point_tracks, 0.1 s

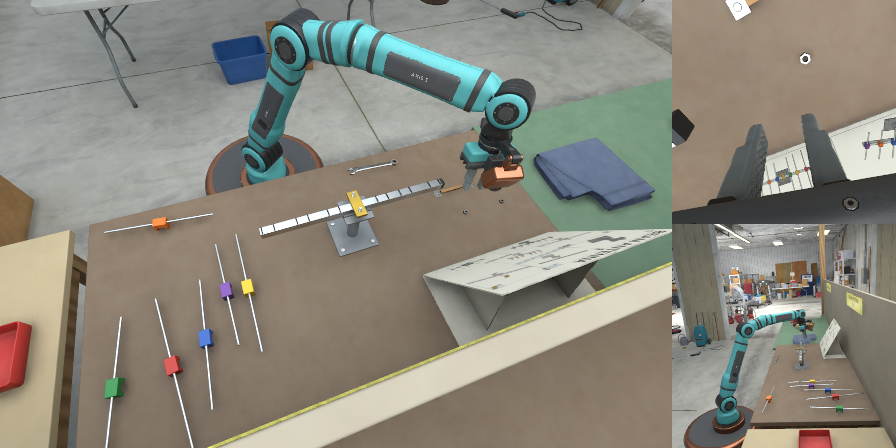R 365 -103 825, -1 66 75, 99 -8 8, 30. Camera 788, 3 -52 -85
0: (490.5, 145.3, 0.735)
1: (464.0, 184.5, 0.822)
2: (482.2, 183.2, 0.827)

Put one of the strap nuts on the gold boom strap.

0: (494.4, 164.9, 0.782)
1: (466.9, 195.5, 0.880)
2: (484.1, 194.8, 0.883)
